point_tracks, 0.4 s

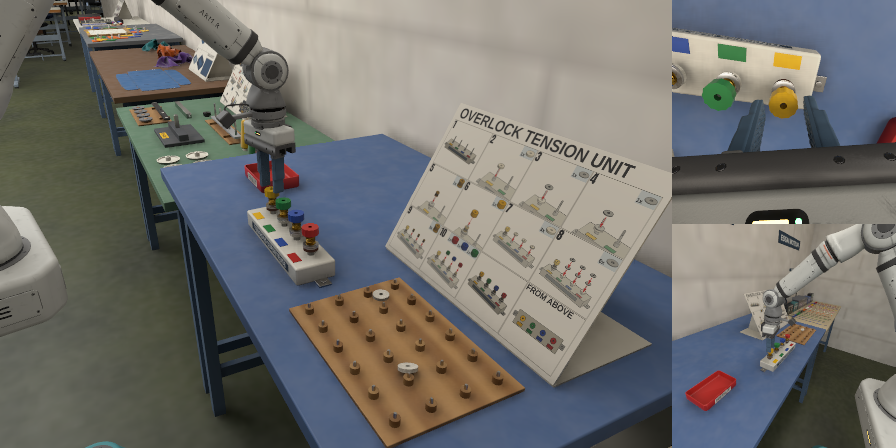R -129 -82 1070, 0 90 44, -64 -34 69, 37. Camera 497, -1 -90 -44
0: (267.3, 123.5, 1.017)
1: (278.6, 186.3, 1.050)
2: (262.8, 178.2, 1.090)

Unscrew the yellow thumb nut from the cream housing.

0: (267.8, 132.2, 1.024)
1: (279.2, 194.3, 1.057)
2: (263.5, 185.9, 1.097)
